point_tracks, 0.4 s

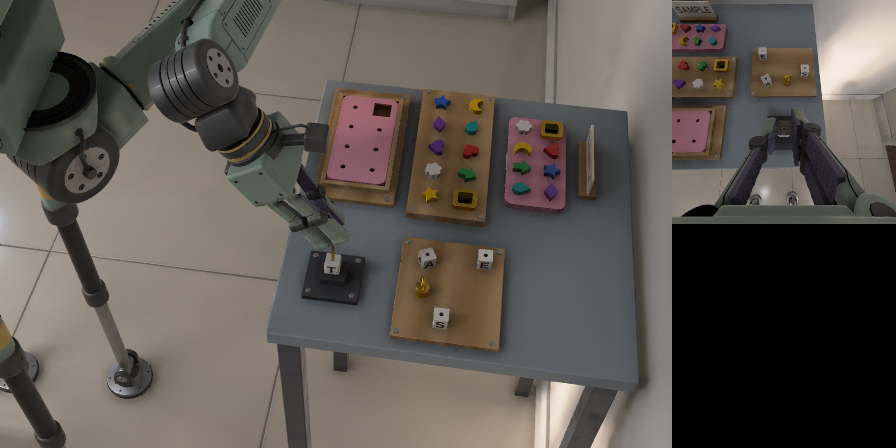R -9 0 1080, 55 59 59, -17 78 -61, 17. Camera 1781, -1 -62 -79
0: (266.4, 158.5, 1.009)
1: (330.4, 210.9, 1.091)
2: (324.7, 235.9, 1.068)

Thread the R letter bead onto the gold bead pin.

0: (267.1, 165.0, 1.017)
1: (330.1, 218.5, 1.098)
2: (325.3, 239.5, 1.078)
